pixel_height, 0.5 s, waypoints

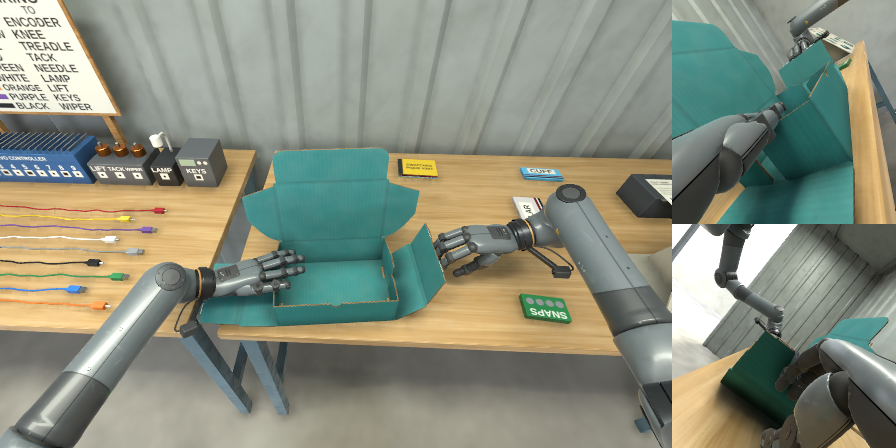R 242 544 399, -57 82 -3, -82 -57 -5, 42, tips 17 17 124, 26 75 125, 6 76 124, -15 77 121. L -146 614 375, 42 90 14, -77 44 -46, 27, tips 59 -103 74, 33 -140 100, 6 -152 102, -22 -143 99. Base. Head 0 46. Camera 626, 0 72 70, 100 0 0

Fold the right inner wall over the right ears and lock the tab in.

R414270073498500523478t501517497i499488498m500492499r500496500 L270297002498500501499t499500501i500500500m500500500r500502503 B500500501
